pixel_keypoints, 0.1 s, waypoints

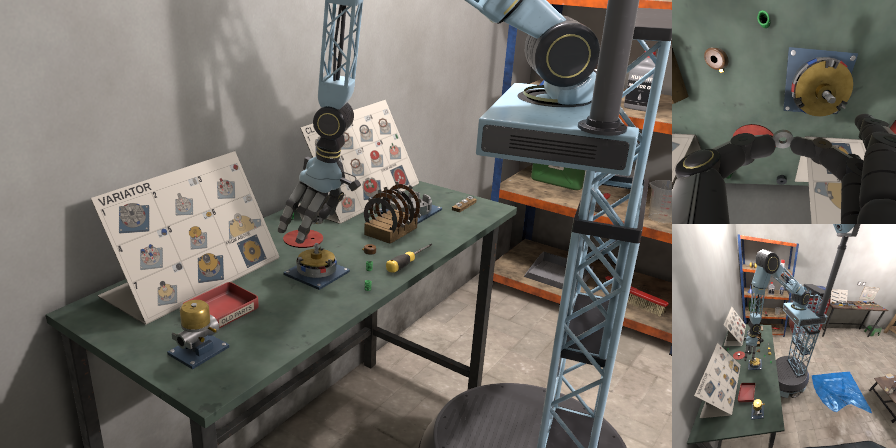R -48 -11 1746, -15 86 49, -61 31 -73, 17, tips 0 -23 158, 30 100 174, 0 18 161, -30 100 174. Camera 832, 0 -91 -42

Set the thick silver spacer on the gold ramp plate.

R485447466482508465476512470t500503499i500501500m500496497r500500500
